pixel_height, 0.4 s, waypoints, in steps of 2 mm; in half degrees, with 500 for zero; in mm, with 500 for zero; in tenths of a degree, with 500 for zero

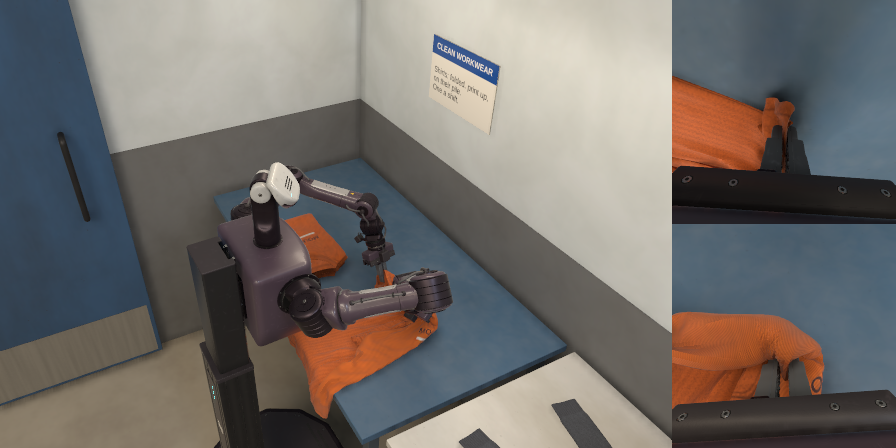R 272 1373 1385, 38 82 43, 75 0 -66, 8. L 153 1386 1589, 21 94 -27, 79 0 62, 4. Base. Camera 2237, -1 58 81, 100 1 0

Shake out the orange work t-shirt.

R423315432500500500536 L383277425500500500496 B500500500
